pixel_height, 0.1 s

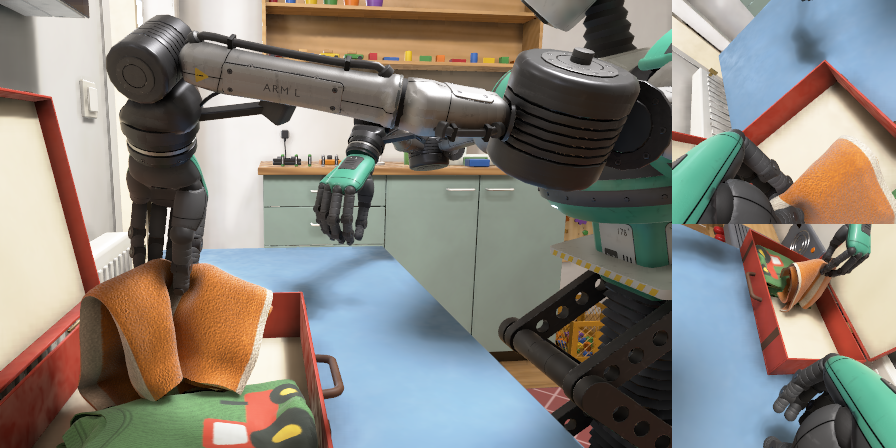R 30 163 863, 1 100 0, -53 0 -85, 23, tips 15 28 124, 21 65 125, 4 65 125, -13 66 121, -28 68 109. L -156 144 517, -5 99 -11, 15 -10 -98, 5, tips 16 -32 125, 21 -52 126, 2 -51 127, -13 -47 121, -28 -49 109. Base. Camera 304, 0 17 99, 100 -1 0

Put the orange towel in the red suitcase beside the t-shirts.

R352234140500500500499t500500500i500501500m500500500r500501500l500500500 L183279153498500500496t505456478i498526487m503516491r500500500l500500500 B500500500
